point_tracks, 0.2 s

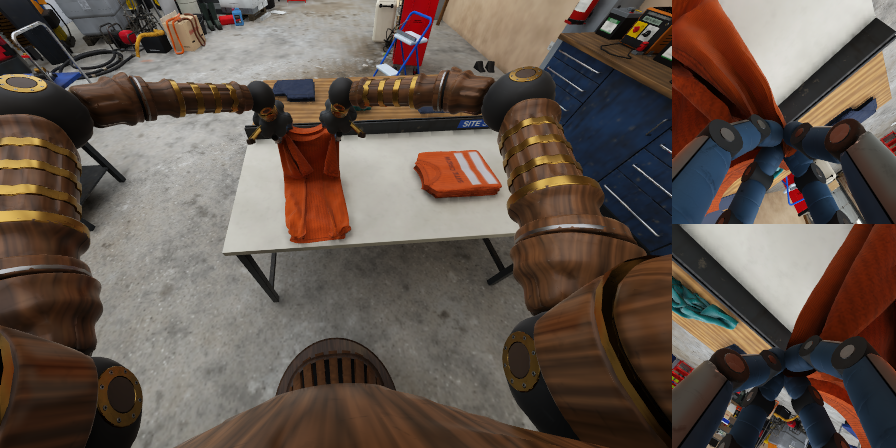R 0 -397 925, -6 -8 99, -99 9 -6, 0, tips 0 -8 179, 13 0 175, -2 11 180, -12 2 179. L -232 -378 910, -7 -9 99, -99 8 -6, 5, tips 0 12 179, 13 -1 179, 0 -13 180, -13 -2 180. Base. Head -5 55. Camera 806, 0 -57 -82
0: (337.3, 115.4, 0.805)
1: (337.5, 126.7, 0.925)
2: (332.7, 127.0, 0.924)
3: (0.000, -0.008, 0.179)
4: (0.013, 0.000, 0.175)
5: (-0.002, 0.011, 0.180)
6: (-0.012, 0.002, 0.179)
10: (271.6, 118.7, 0.790)
11: (274.9, 130.0, 0.909)
12: (281.0, 129.6, 0.910)
13: (0.000, 0.012, 0.179)
14: (0.013, -0.001, 0.179)
15: (0.000, -0.013, 0.180)
16: (-0.013, -0.002, 0.180)
base: (0.000, 0.000, 0.000)
head: (-0.087, 0.958)

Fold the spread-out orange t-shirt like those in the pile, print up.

0: (337.0, 113.2, 0.815)
1: (337.3, 124.6, 0.935)
2: (332.5, 124.9, 0.934)
3: (0.000, 0.023, 0.156)
4: (-0.021, 0.000, 0.148)
5: (0.000, -0.034, 0.142)
6: (0.030, 0.000, 0.144)
10: (272.0, 116.3, 0.800)
11: (275.7, 127.7, 0.919)
12: (280.6, 127.4, 0.920)
13: (0.000, -0.020, 0.156)
14: (-0.031, 0.000, 0.143)
15: (0.000, 0.032, 0.142)
16: (0.032, 0.000, 0.142)
base: (-0.014, 0.000, 0.000)
head: (-0.089, 0.959)
